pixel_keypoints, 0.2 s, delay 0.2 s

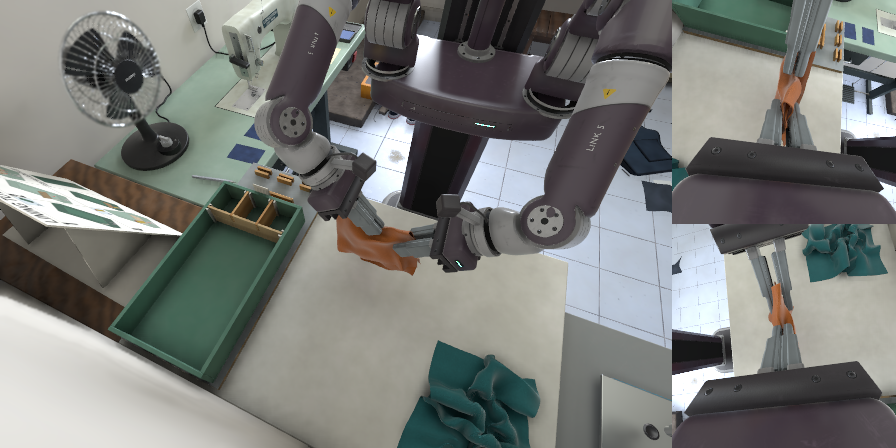R 62 3 560, 60 62 51, -40 78 -48, 3. L 118 35 567, -67 16 72, 34 -80 50, 13. Base. Camera 657, -4 -54 -84

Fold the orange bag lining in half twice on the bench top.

R493428500537495498534507503 L637515484571519487567539492
